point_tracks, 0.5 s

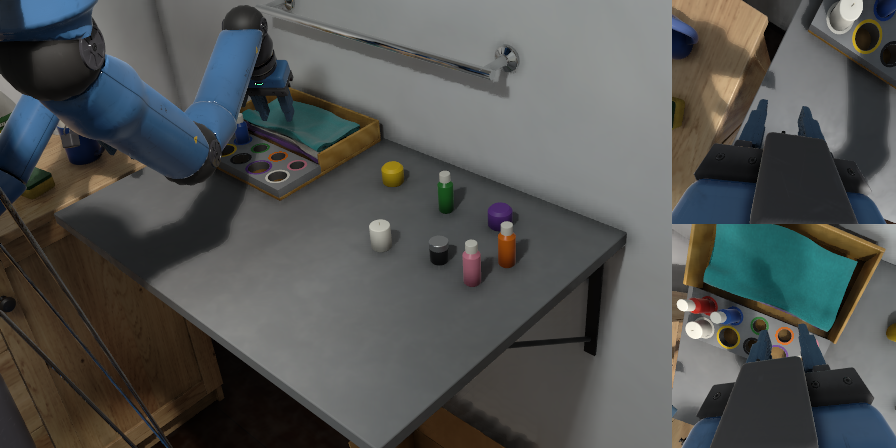R -116 -220 1622, 19 56 81, 96 6 -27, 41. L -421 -149 1631, 29 55 78, 87 19 -45, 46. Base. Camera 846, -12 -82 -57
0: (259.6, 67.9, 1.525)
1: (261.6, 110.8, 1.631)
2: (290.5, 111.6, 1.614)
10: (90.7, 107.2, 1.537)
11: (134.7, 149.8, 1.616)
12: (109.6, 145.0, 1.646)
base: (0.000, 0.000, 0.000)

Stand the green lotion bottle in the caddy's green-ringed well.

0: (304.1, 77.5, 1.469)
1: (307.5, 121.1, 1.574)
2: (336.0, 124.7, 1.550)
10: (90.7, 107.2, 1.537)
11: (134.8, 149.9, 1.616)
12: (109.6, 145.0, 1.646)
